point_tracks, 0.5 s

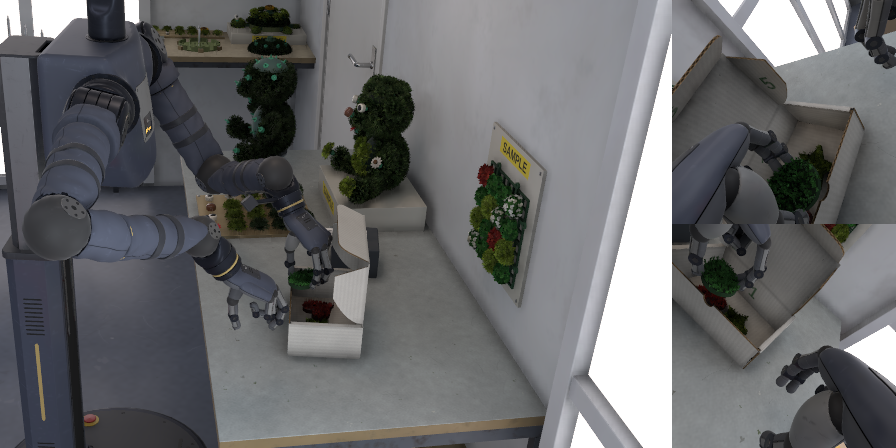R -153 183 1668, -7 89 45, 97 -4 24, 50, tips 16 14 125, 24 79 125, 7 79 126, -10 40 66, -22 39 59. L -64 109 1841, -7 89 45, -80 -32 50, 48, tips 15 -12 124, 24 -75 125, 6 -74 125, -10 -43 56, -22 -42 51. Base. Camera 1038, 7 -89 -45
0: (255.6, 265.2, 1.613)
1: (234.9, 322.0, 1.659)
2: (271.9, 319.4, 1.676)
3: (0.016, 0.014, 0.125)
4: (0.024, 0.079, 0.125)
5: (0.007, 0.079, 0.126)
6: (-0.010, 0.040, 0.066)
7: (-0.022, 0.039, 0.059)
10: (307.7, 224.0, 1.787)
11: (291.5, 269.7, 1.859)
12: (317.2, 281.2, 1.824)
13: (0.015, -0.012, 0.124)
14: (0.024, -0.075, 0.125)
15: (0.006, -0.074, 0.125)
16: (-0.010, -0.043, 0.056)
17: (-0.022, -0.042, 0.051)
base: (0.000, 0.000, 0.000)

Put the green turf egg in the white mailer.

0: (255.8, 265.2, 1.614)
1: (235.1, 321.9, 1.659)
2: (272.1, 319.4, 1.676)
3: (0.015, 0.014, 0.125)
4: (0.024, 0.078, 0.125)
5: (0.007, 0.080, 0.126)
7: (-0.021, 0.040, 0.059)
10: (326.2, 252.2, 1.817)
11: (312.2, 297.4, 1.885)
12: (332.3, 306.7, 1.858)
13: (0.017, -0.031, 0.122)
14: (0.024, -0.067, 0.123)
15: (0.005, -0.066, 0.122)
16: (-0.010, -0.042, 0.056)
17: (-0.021, -0.041, 0.052)
